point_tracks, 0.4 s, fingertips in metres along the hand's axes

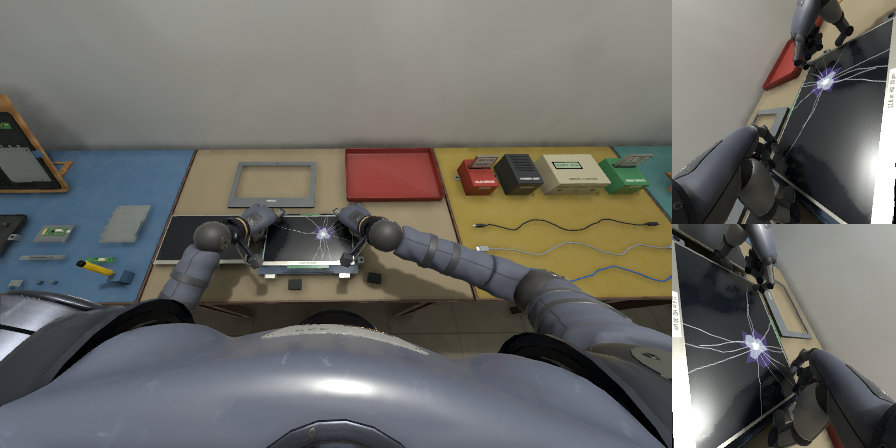R 40 12 705, 5 27 96, -65 -73 23, 32, tips 15 14 107, 16 79 108, 6 43 74, -10 40 66, -21 39 60. L -203 14 703, -5 26 96, -63 74 -24, 32, tips 15 -14 108, 15 -79 109, 6 -44 74, -10 -40 66, -21 -39 60. Base. Head 5 62. Camera 649, 0 -47 -88
0: (348.2, 215.1, 0.590)
1: (353.2, 232.8, 0.699)
2: (342.4, 220.8, 0.712)
3 thumb: (0.015, 0.014, 0.107)
4 index: (0.016, 0.079, 0.108)
5 middle: (0.006, 0.043, 0.074)
6 ring: (-0.010, 0.040, 0.066)
7 little: (-0.021, 0.039, 0.060)
10: (260.0, 216.4, 0.588)
11: (264.5, 233.8, 0.697)
12: (276.1, 221.4, 0.709)
13 thumb: (0.015, -0.014, 0.108)
14 index: (0.015, -0.079, 0.109)
15 middle: (0.006, -0.044, 0.074)
16 ring: (-0.010, -0.040, 0.066)
17 little: (-0.021, -0.039, 0.060)
base: (0.000, 0.000, 0.000)
head: (0.085, 1.083)

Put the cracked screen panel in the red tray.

0: (348.6, 210.4, 0.592)
1: (350.6, 232.5, 0.697)
2: (339.7, 220.5, 0.711)
3 thumb: (0.017, 0.014, 0.109)
4 index: (0.016, 0.079, 0.109)
5 middle: (0.006, 0.044, 0.074)
6 ring: (-0.010, 0.040, 0.065)
10: (259.4, 211.6, 0.590)
11: (266.7, 233.5, 0.695)
12: (278.5, 221.2, 0.708)
13 thumb: (0.016, -0.014, 0.108)
16 ring: (-0.010, -0.041, 0.066)
